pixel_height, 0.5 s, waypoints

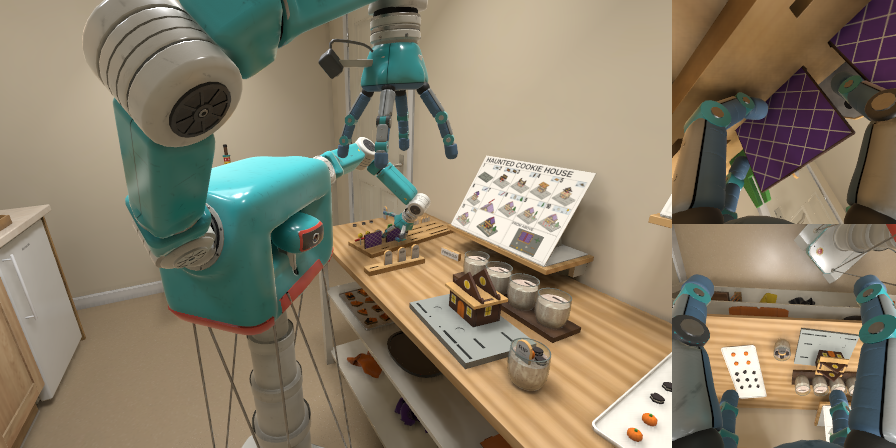R 75 67 473, 0 100 0, 35 0 94, 126, tips 0 -73 123, 72 0 123, 0 72 123, -72 0 123. L 223 547 1392, -35 74 57, -86 0 -52, 95, tips 0 54 123, 26 0 123, 0 -54 123, -98 0 107. Base. Camera 598, -2 33 94, 100 5 0

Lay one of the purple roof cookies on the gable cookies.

R393149531500500500500 L393232051500500500488t500494500i499500500m500507500r500500500
